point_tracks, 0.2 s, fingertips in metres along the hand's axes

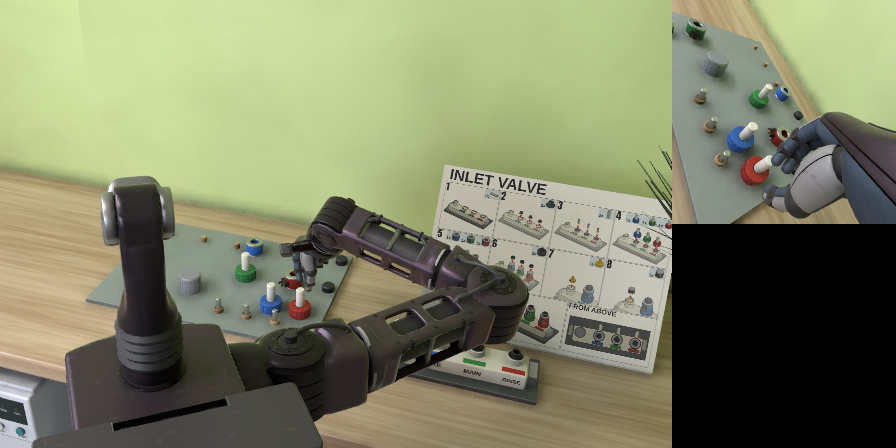R -52 98 1321, -8 85 52, -30 -52 80, 19, tips 13 23 104, 20 54 105, 5 55 105, -8 34 55, -18 33 49. Base. Camera 877, 5 -86 -51
0: (308.8, 220.4, 1.259)
1: (307.8, 285.7, 1.306)
2: (301.9, 272.8, 1.337)
3 thumb: (0.013, 0.023, 0.104)
4 index: (0.020, 0.054, 0.105)
5 middle: (0.005, 0.055, 0.105)
6 ring: (-0.008, 0.034, 0.055)
7 little: (-0.018, 0.033, 0.049)
base: (0.000, 0.000, 0.000)

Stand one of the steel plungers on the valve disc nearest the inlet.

0: (275.6, 215.7, 1.271)
1: (277.0, 280.0, 1.320)
2: (270.9, 268.7, 1.348)
3 thumb: (0.013, 0.026, 0.104)
4 index: (0.020, 0.053, 0.105)
5 middle: (0.005, 0.054, 0.105)
6 ring: (-0.008, 0.034, 0.053)
7 little: (-0.018, 0.033, 0.047)
base: (0.000, 0.000, 0.001)
